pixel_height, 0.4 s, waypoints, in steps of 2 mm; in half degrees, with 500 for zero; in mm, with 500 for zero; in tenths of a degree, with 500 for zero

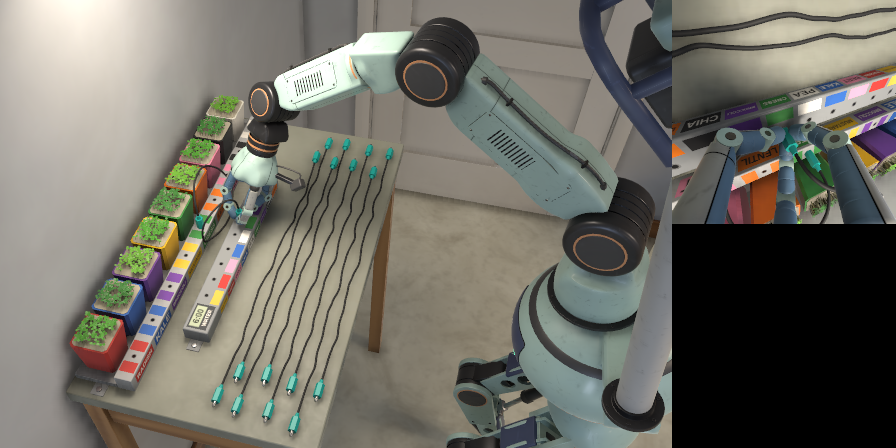R -188 1015 938, -31 91 -27, -72 -41 -56, 6, tips 0 -7 140, 9 9 145, -9 9 145. Base. Camera 1909, 0 74 67, 100 0 0

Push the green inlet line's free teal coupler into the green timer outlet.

R241217444500500500531t500523484i463475460m536475461 B500500500
